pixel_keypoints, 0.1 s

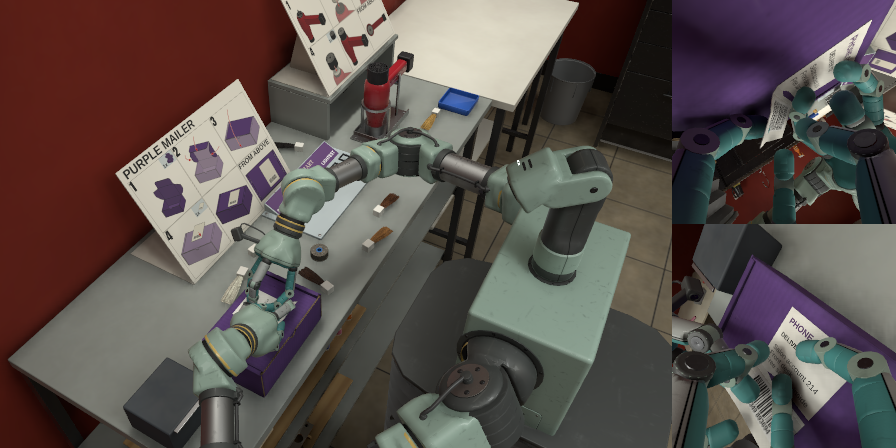R -154 157 1199, -38 92 6, 31 7 95, 26, tips 0 -22 147, 19 9 146, -19 8 146. L -112 173 1164, 31 -15 94, -88 -42 22, 25, tips 0 19 147, 20 -11 147, -17 -10 147. Base. Camera 1849, 0 -71 -70

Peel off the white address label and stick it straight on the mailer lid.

R444536505416620500429617511t500500500i507511503m496511503 L421667493437627495459645493t500500500i499499500m500500500 B500500500
